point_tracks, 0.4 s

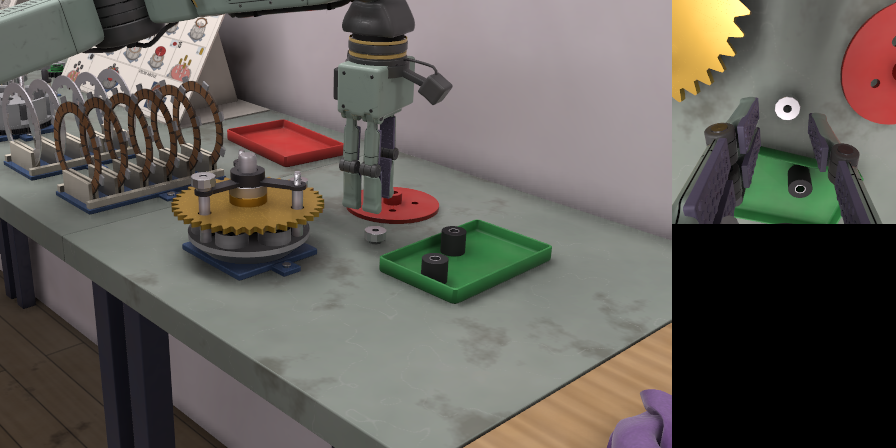R 43 -41 1034, -1 93 38, 52 -32 79, 39. Base. Camera 417, 1 -93 -38
0: (375.8, 83.6, 0.989)
1: (359.7, 194.5, 1.011)
2: (385.2, 179.8, 1.058)
base: (0.000, 0.000, 0.000)

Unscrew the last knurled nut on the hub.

0: (342.7, 35.2, 0.955)
1: (314.5, 145.0, 0.997)
2: (368.0, 143.8, 1.003)
